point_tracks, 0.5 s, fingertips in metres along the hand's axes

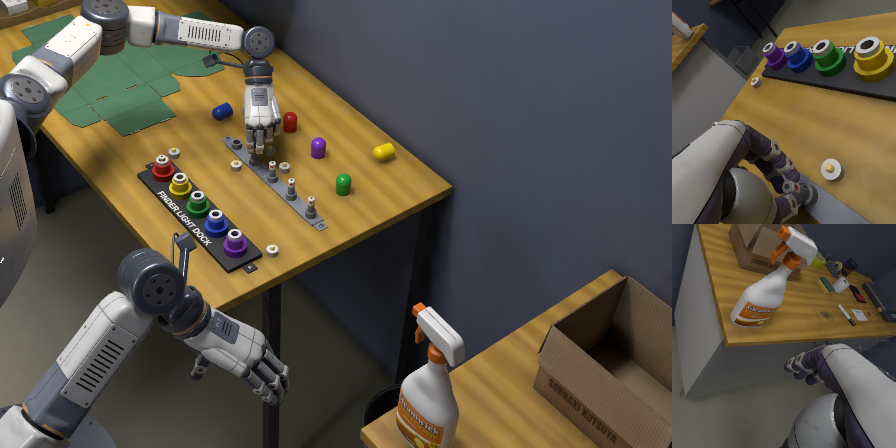R -136 216 1348, -5 73 69, 99 12 -5, 96, tips 15 -12 123, 21 106 124, 4 106 125, -13 107 122, -28 104 102. L -180 -173 2124, -5 72 69, -14 -69 71, 5, tips 15 -36 124, 24 -57 125, 6 -55 125, -10 -40 61, -21 -39 55. Base. Camera 1393, 5 -73 -69
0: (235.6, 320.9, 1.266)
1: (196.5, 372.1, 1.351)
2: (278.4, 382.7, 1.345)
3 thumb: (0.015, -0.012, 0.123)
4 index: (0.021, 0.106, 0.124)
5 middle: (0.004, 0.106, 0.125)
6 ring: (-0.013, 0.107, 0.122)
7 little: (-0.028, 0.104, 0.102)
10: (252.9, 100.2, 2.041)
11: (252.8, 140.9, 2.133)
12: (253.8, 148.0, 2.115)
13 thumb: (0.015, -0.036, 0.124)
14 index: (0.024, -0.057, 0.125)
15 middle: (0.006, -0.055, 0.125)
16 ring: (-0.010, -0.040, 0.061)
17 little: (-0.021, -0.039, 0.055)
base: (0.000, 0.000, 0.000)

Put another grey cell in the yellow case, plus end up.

0: (235.5, 320.8, 1.266)
1: (196.5, 372.0, 1.351)
2: (278.4, 382.5, 1.345)
10: (232.0, 91.0, 1.986)
11: (233.7, 133.9, 2.076)
12: (232.9, 139.7, 2.061)
13 thumb: (0.017, -0.048, 0.119)
14 index: (0.022, -0.048, 0.122)
15 middle: (0.005, -0.049, 0.122)
16 ring: (-0.010, -0.041, 0.057)
17 little: (-0.021, -0.040, 0.052)
